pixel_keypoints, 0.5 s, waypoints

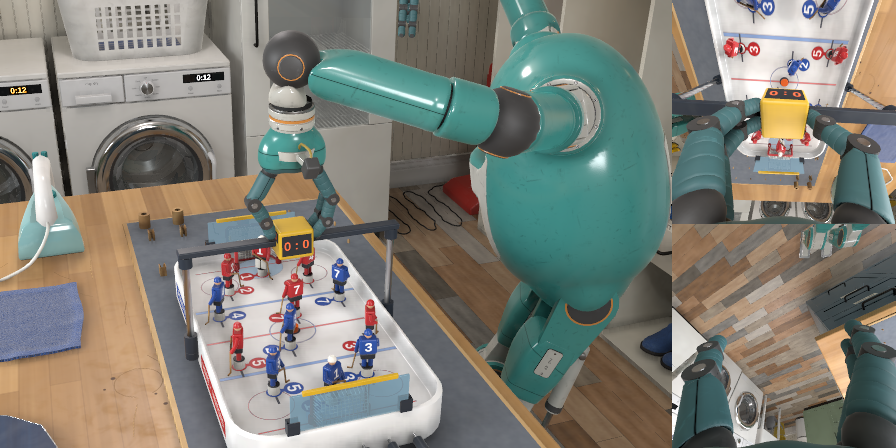R 166 -458 1913, -2 90 43, -12 43 -90, 126, tips 0 -75 146, 12 74 147, -12 74 147. L -60 3 1151, -2 89 46, -94 13 -30, 45, tips 0 31 145, 12 -31 147, -12 -31 146. Base. Camera 718, 1 -90 -43

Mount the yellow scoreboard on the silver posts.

R574130500 L455380500430507499481495501t500505500i500495500m500495500
